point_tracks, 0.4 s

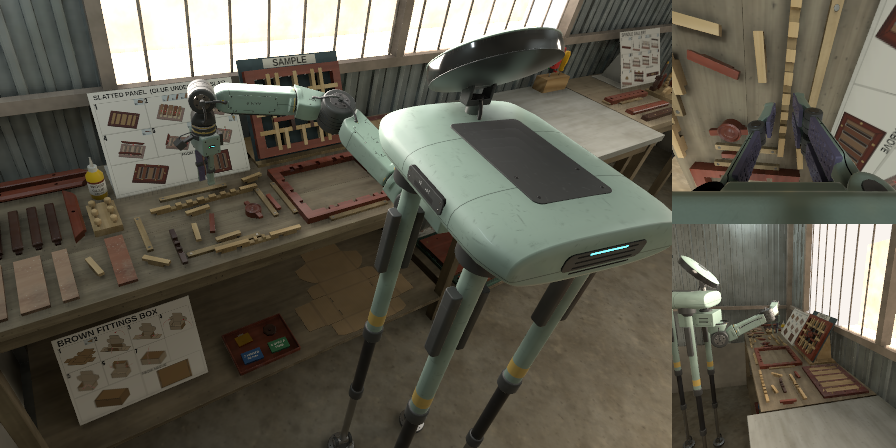R -372 -139 1326, -10 77 63, -61 -55 57, 22. Base. Camera 861, 11 -77 -63
0: (204.0, 138.8, 1.251)
1: (210.5, 178.9, 1.314)
2: (204.2, 171.9, 1.338)
base: (0.000, 0.000, 0.000)

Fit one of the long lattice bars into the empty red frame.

0: (201.6, 149.2, 1.270)
1: (207.3, 188.4, 1.333)
2: (202.1, 181.0, 1.358)
